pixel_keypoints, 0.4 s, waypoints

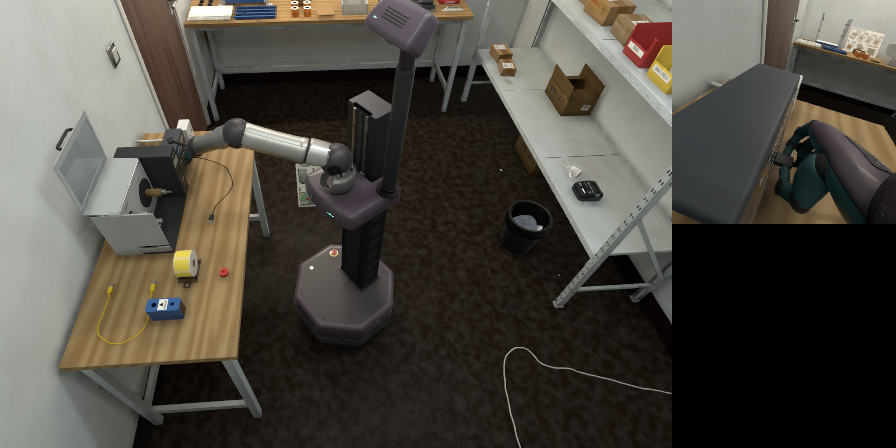R -672 -294 1860, -44 55 71, -4 -80 60, 4, tips 15 34 106, 18 61 109, 7 45 63, -10 42 56, -22 42 51. Base. Camera 2115, 0 -63 -77

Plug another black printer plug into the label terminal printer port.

R358375500351407498353399502t500495500i499504499m500500500r500500501l500500500 B500500500
